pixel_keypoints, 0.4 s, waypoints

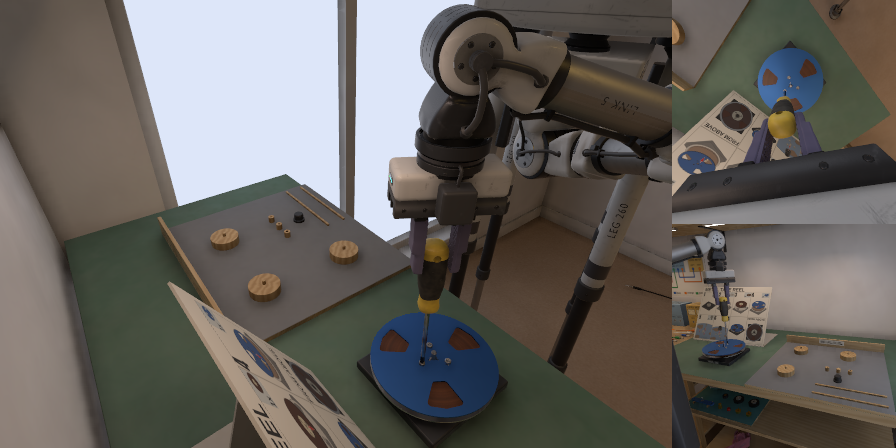R 114 42 456, 2 83 55, 100 -4 2, 31. Camera 520, -1 -84 -55

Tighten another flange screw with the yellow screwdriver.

R611404497578542512615553482
